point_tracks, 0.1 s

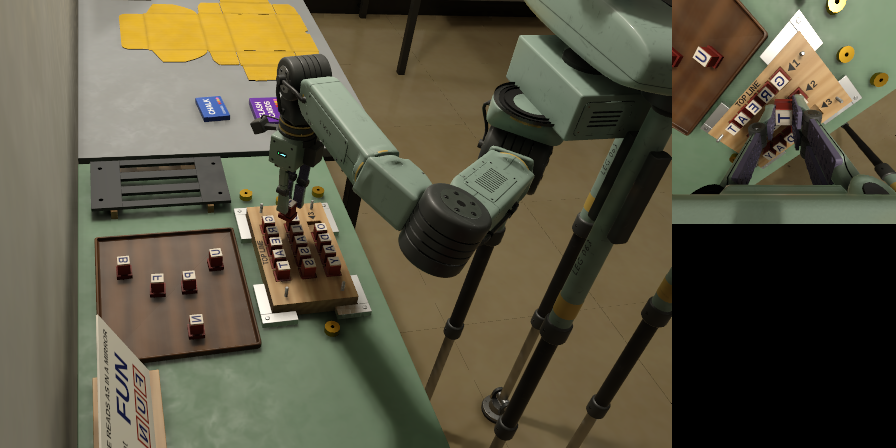R -86 -44 1243, -15 76 63, 48 -50 72, 20. Base. Camera 879, 14 -76 -63
0: (294.4, 142.8, 1.167)
1: (281.0, 203.9, 1.229)
2: (292.8, 193.3, 1.258)
base: (0.000, 0.000, 0.000)

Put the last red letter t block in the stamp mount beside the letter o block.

0: (309.3, 139.7, 1.183)
1: (295.1, 197.7, 1.250)
2: (308.2, 192.5, 1.267)
